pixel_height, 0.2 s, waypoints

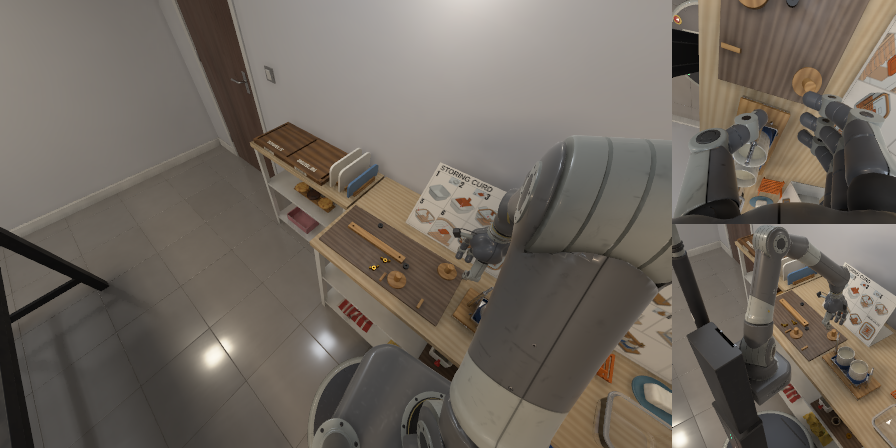R 434 663 342, 0 100 -1, 44 1 90, 44, tips 0 -34 176, 30 32 178, 0 33 178, -30 32 178. Base. Camera 836, 0 79 61, 100 0 0

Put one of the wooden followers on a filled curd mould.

R461260145501501500500t500500500i500500500m500500500r500500500 B500500500
